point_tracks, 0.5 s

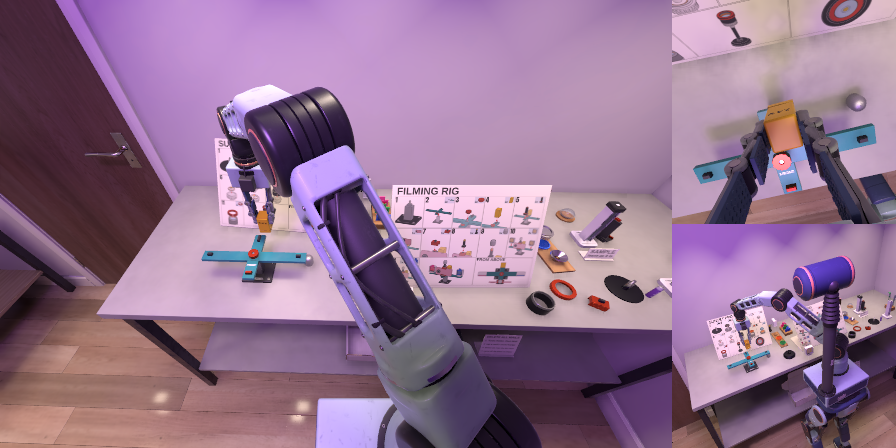R -208 -23 761, 0 70 72, 100 3 -2, 31. Base. Head 0 46. Camera 695, 0 -70 -72
0: (253.2, 181.1, 0.675)
1: (253.5, 214.7, 0.761)
2: (271.1, 215.2, 0.760)
base: (0.000, 0.000, 0.000)
head: (0.001, 0.799)

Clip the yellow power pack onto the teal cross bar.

0: (243.5, 192.2, 0.681)
1: (250.5, 224.3, 0.768)
2: (257.3, 224.4, 0.768)
